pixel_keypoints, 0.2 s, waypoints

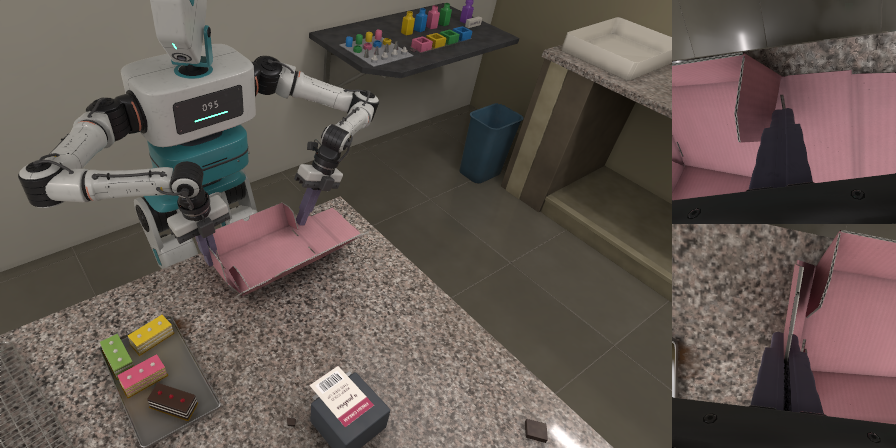R -308 86 1295, 2 69 72, 80 -45 40, 2. L -99 -12 1496, -38 83 41, 71 -2 70, 0. Base. Camera 1044, 6 -74 -67

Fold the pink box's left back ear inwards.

R365500500372552501378548499 L518445517499499505495498505 B500500500
